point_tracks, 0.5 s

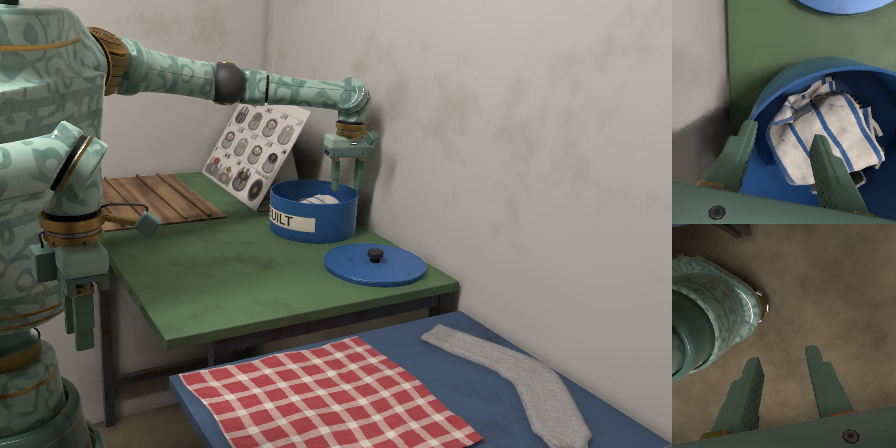R -310 129 801, -7 94 32, 56 30 -77, 36. L 24 -93 1585, -7 94 32, -93 6 -37, 46. Base. Camera 537, 7 -94 -32
0: (72.6, 236.9, 0.763)
1: (72.3, 320.3, 0.823)
2: (84.7, 340.3, 0.780)
10: (348.8, 134.6, 1.546)
11: (332.3, 184.8, 1.573)
12: (357.6, 183.7, 1.597)
base: (0.000, 0.000, 0.000)

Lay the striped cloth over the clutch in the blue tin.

0: (72.6, 237.1, 0.762)
1: (72.3, 320.4, 0.823)
2: (84.7, 340.4, 0.780)
10: (340.5, 132.2, 1.543)
11: (323.3, 181.6, 1.576)
12: (350.5, 182.3, 1.587)
